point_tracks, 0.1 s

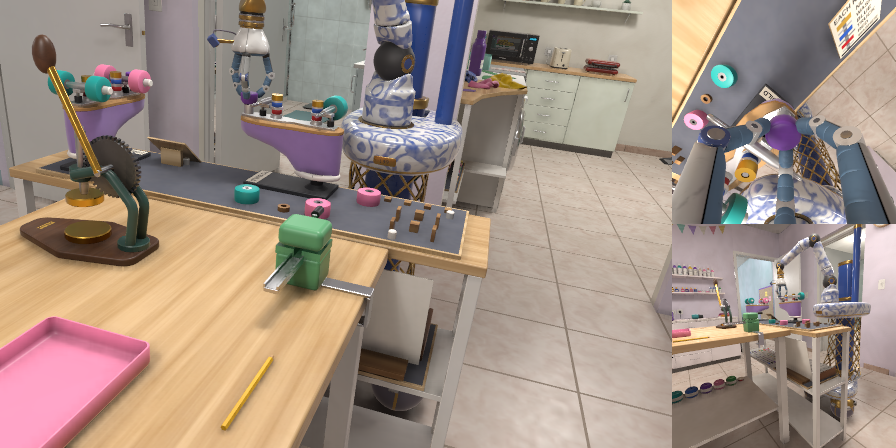R -212 -324 1313, -9 92 38, 9 -38 92, 34, tips 0 -25 146, 21 11 146, -20 15 146. Base. Camera 1246, 10 -92 -39
0: (250.0, 39.4, 1.267)
1: (245.6, 92.5, 1.288)
2: (250.9, 89.2, 1.338)
3: (0.000, -0.025, 0.146)
4: (0.021, 0.011, 0.146)
5: (-0.020, 0.015, 0.146)
base: (0.000, 0.000, 0.000)

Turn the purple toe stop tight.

0: (250.7, 39.6, 1.267)
1: (243.6, 91.6, 1.297)
2: (254.1, 90.4, 1.328)
3: (0.000, -0.014, 0.141)
4: (0.005, 0.005, 0.139)
5: (-0.005, 0.001, 0.138)
